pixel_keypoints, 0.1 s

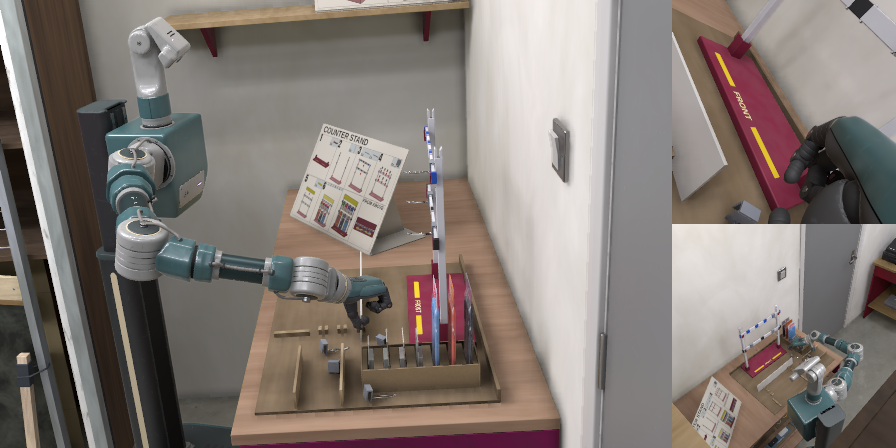R 80 197 1739, 36 80 48, 68 -57 46, 11, tips 17 28 106, 18 65 107, 6 43 74, -10 40 66, -22 39 59. Base. Camera 903, -8 -93 -36

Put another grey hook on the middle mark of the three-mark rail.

R521593503535667503545650505t500500500i500501500m500500500r500501500l500500500 B500500500
